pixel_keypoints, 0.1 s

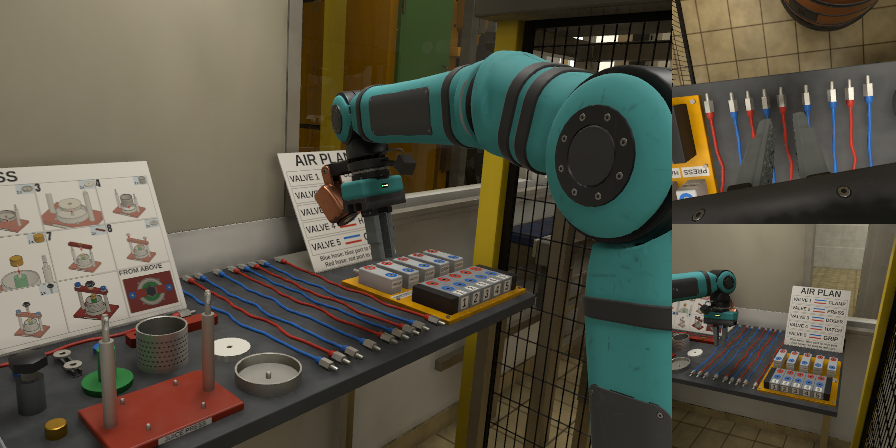R 77 46 904, 16 99 4, -64 14 -75, 19. Base. Camera 402, 4 -97 -22

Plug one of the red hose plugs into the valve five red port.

R544461561568558550555564552
